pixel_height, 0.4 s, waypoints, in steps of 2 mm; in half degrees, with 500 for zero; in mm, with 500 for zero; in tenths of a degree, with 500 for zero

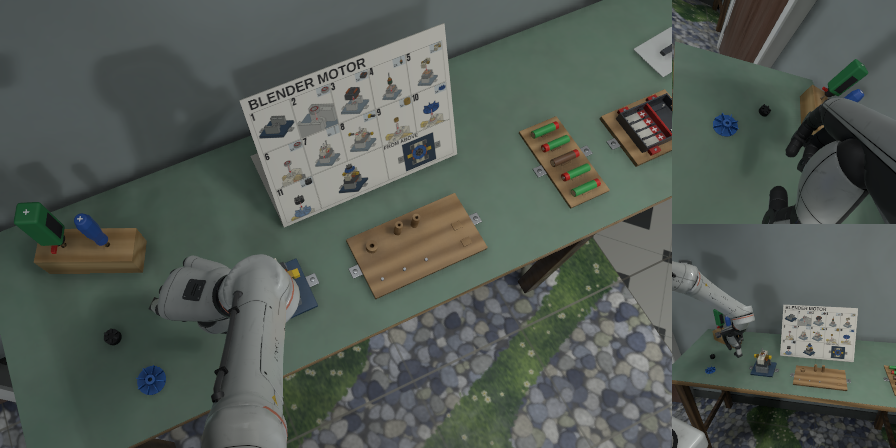R -232 1013 247, 0 100 2, -96 0 28, 28, tips 23 32 154, 23 101 156, 9 62 106, -14 57 93, -30 55 84. Base. Camera 1928, 0 92 40, 100 0 0

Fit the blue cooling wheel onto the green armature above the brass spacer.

R150368431499444500501t500500500i500500500m500500499r500500499l500500500 B500500500
